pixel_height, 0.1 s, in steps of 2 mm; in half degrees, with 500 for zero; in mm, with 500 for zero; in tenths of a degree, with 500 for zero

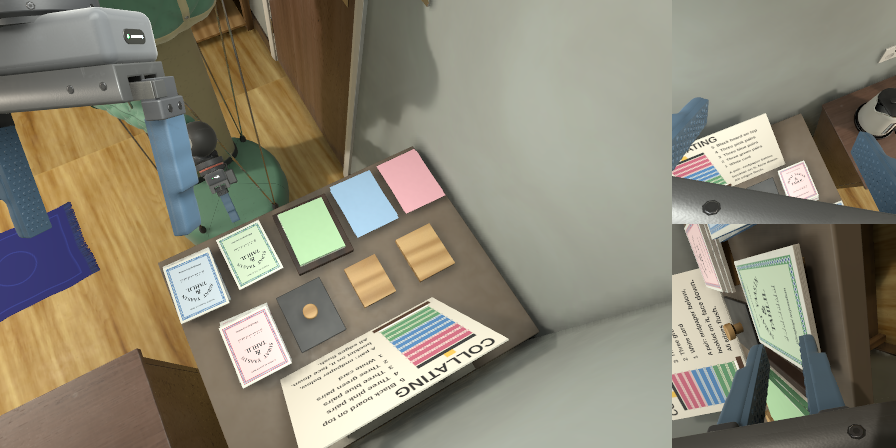R -242 1000 424, 39 51 -77, -23 86 45, 24. L -153 269 114, 11 69 -72, -97 21 6, 110. Base. Camera 1859, 2 93 38, 100 -2 0

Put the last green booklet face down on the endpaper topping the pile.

R233217428499499499500 L103215795 B500500500
